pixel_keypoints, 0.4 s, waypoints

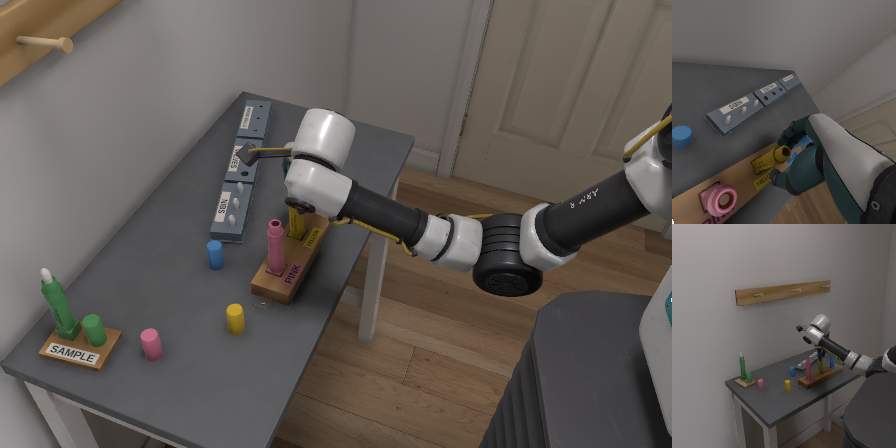R -63 -46 1052, -5 71 71, -22 -70 68, 36, tips 15 21 124, 23 72 125, 6 72 125, -10 40 63, -22 40 57. Base. Camera 833, 5 -70 -71

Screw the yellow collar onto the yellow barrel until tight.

R463370501474465510451445492t500500500i500500500m500500499r500500502l500499502 B500500500
